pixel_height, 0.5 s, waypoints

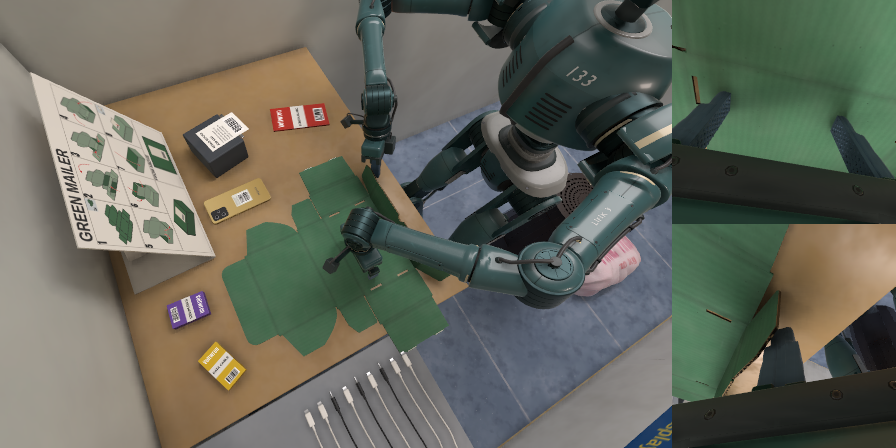R 161 724 480, 15 95 -27, 36 21 91, 0. L 115 750 252, 14 99 7, -46 0 89, 104. Base. Camera 766, 7 91 41, 100 -7 0

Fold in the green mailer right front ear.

R352184041494459511501 L360256003500500499501 B500501500
